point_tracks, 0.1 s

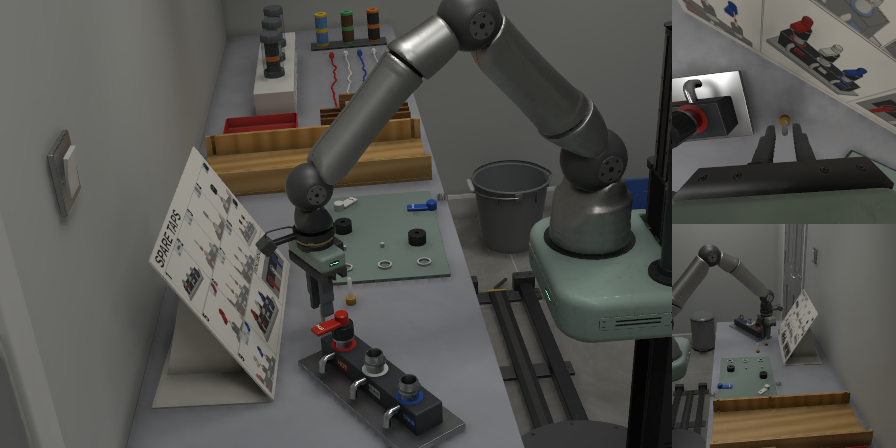R -24 137 1591, 8 88 46, -54 -35 77, 24. Base. Camera 1710, -8 -88 -46
0: (314.4, 242.2, 1.535)
1: (327.8, 309.2, 1.574)
2: (314.1, 298.3, 1.608)
base: (0.000, 0.000, 0.000)

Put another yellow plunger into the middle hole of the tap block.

0: (315.0, 246.2, 1.540)
1: (328.3, 312.9, 1.579)
2: (314.7, 301.9, 1.612)
